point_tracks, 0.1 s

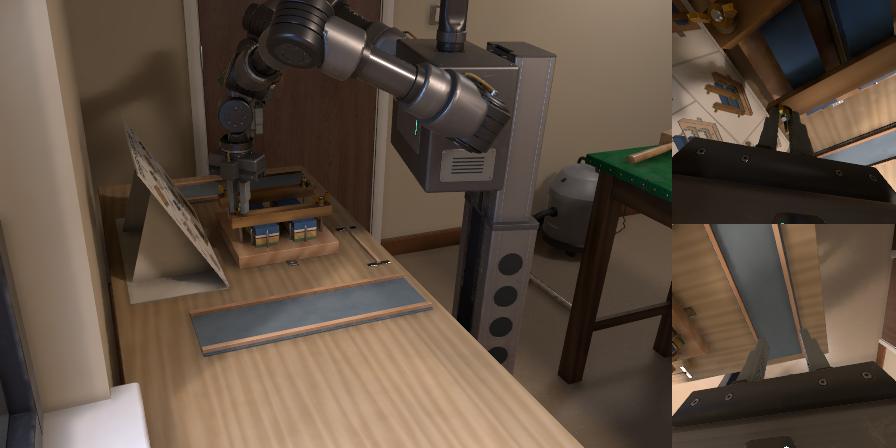R -222 -271 1762, -2 91 41, -34 -40 85, 44. L -209 -38 1366, -2 91 42, 93 18 -32, 15. Base. Camera 661, 2 -91 -42
0: (254.0, 82.9, 1.713)
1: (258.0, 129.1, 1.735)
2: (252.8, 123.0, 1.790)
10: (236.1, 152.6, 1.315)
11: (245.6, 206.8, 1.360)
12: (231.4, 204.1, 1.371)
base: (0.000, 0.000, 0.000)

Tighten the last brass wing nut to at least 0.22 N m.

0: (254.1, 82.9, 1.712)
1: (258.2, 129.1, 1.735)
2: (252.9, 123.0, 1.789)
10: (236.4, 152.7, 1.315)
11: (242.8, 206.4, 1.362)
12: (234.7, 204.8, 1.369)
